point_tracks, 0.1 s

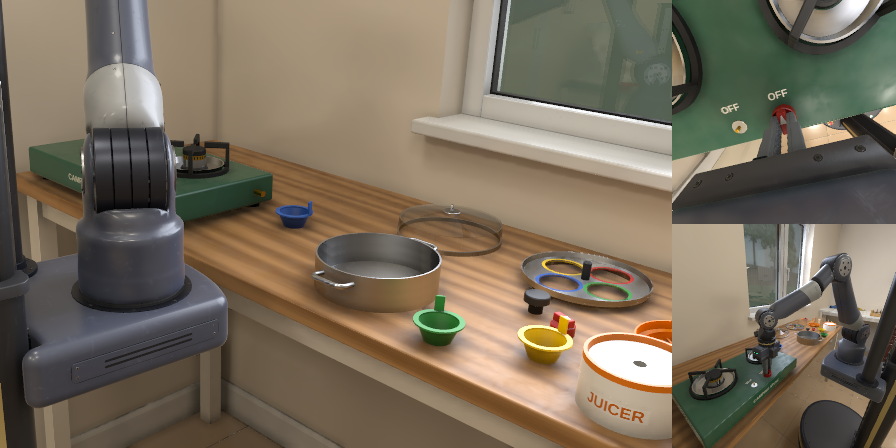R -438 -134 1536, -5 94 33, 75 26 -61, 11. Base. Camera 1350, 5 -94 -33
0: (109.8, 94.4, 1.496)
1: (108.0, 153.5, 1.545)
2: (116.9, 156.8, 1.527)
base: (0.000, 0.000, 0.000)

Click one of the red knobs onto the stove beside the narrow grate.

0: (109.7, 93.8, 1.496)
1: (106.0, 152.3, 1.549)
2: (118.7, 156.8, 1.522)
